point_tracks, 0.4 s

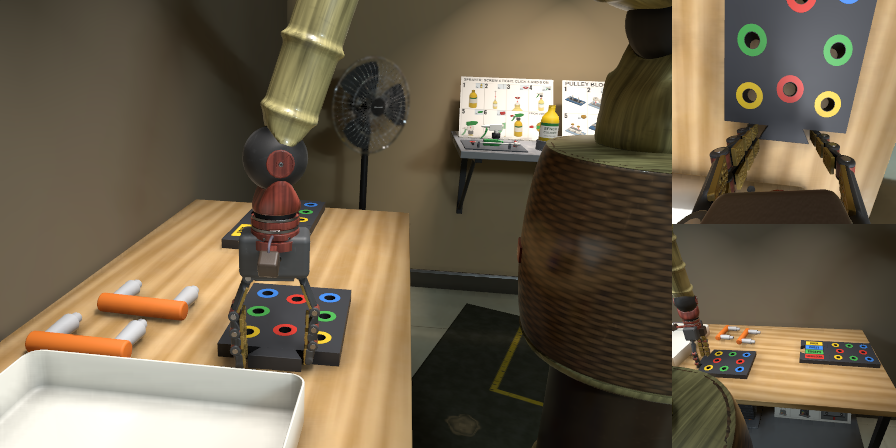R -86 180 792, -3 95 31, 100 2 6, 81. Base. Camera 444, 3 -95 -31
0: (274.2, 271.7, 0.755)
1: (238.2, 349.8, 0.789)
2: (309.7, 350.1, 0.795)
base: (0.000, 0.000, 0.000)

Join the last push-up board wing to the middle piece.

0: (273.8, 271.7, 0.754)
1: (253.7, 350.0, 0.790)
2: (294.2, 350.0, 0.793)
